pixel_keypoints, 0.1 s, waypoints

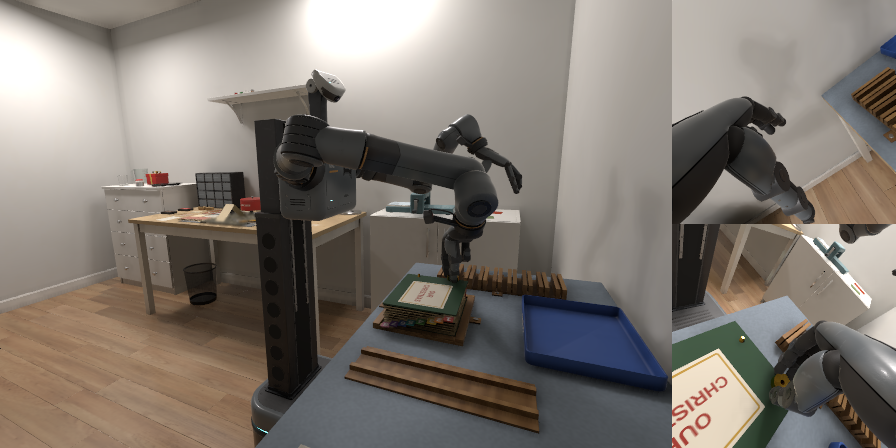R 272 116 810, 2 98 19, 13 -19 97, 17, tips 17 30 124, 25 62 124, 6 64 125, -13 40 59. L 506 -111 1095, 3 98 19, -89 -6 46, 96, tips 17 13 122, 29 -106 123, 6 -107 125, -18 -107 121. Base. Camera 348, -3 -98 -19

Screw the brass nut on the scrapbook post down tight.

R616497500613574511616570489t502514496i499493498m500493498r500501499 L660389501 B500500500
